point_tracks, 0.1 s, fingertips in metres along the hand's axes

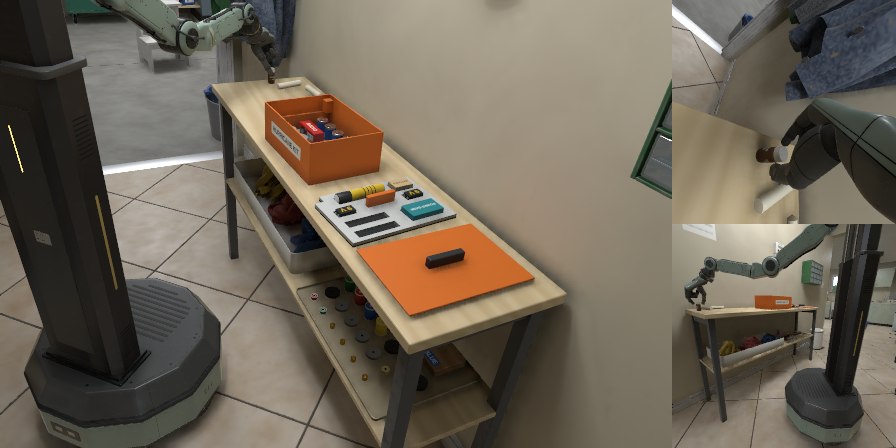R -248 -594 1988, 36 79 49, 5 -54 84, 21, tips 20 29 148, 20 85 150, 8 52 89, -13 48 80. Base. Camera 1471, 6 -83 -55
0: (256.2, 37.0, 1.929)
1: (269.1, 69.0, 1.971)
2: (270.7, 65.9, 2.005)
3 thumb: (0.020, 0.029, 0.148)
4 index: (0.020, 0.085, 0.150)
5 middle: (0.008, 0.052, 0.089)
6 ring: (-0.013, 0.048, 0.080)
base: (0.000, 0.000, 0.000)

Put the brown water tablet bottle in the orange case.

0: (256.0, 37.7, 1.929)
1: (269.0, 69.6, 1.971)
2: (270.6, 66.5, 2.006)
3 thumb: (0.020, 0.028, 0.148)
4 index: (0.020, 0.085, 0.151)
5 middle: (0.008, 0.052, 0.090)
6 ring: (-0.013, 0.048, 0.081)
